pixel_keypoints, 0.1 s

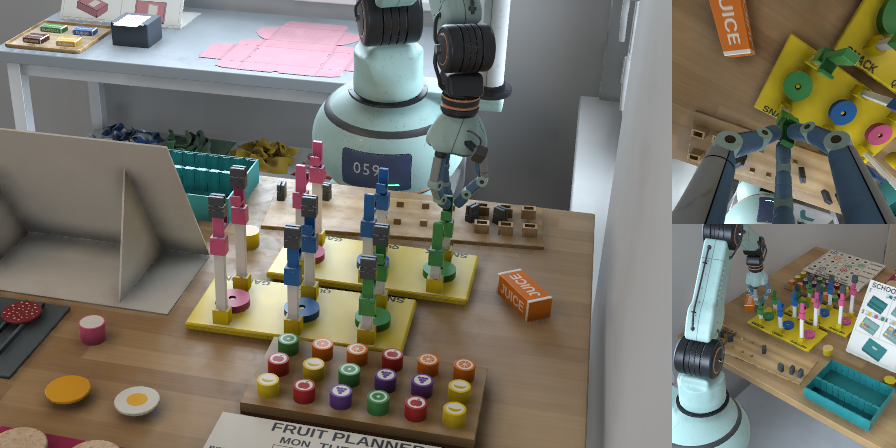R 186 -41 1670, -4 89 45, -97 -14 20, 10, tips 0 -13 145, 12 6 145, -12 6 145. Base. Camera 862, 1 -89 -46

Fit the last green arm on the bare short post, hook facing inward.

R620358500627463499599458501t500491501i507505500m493505500 B500500500
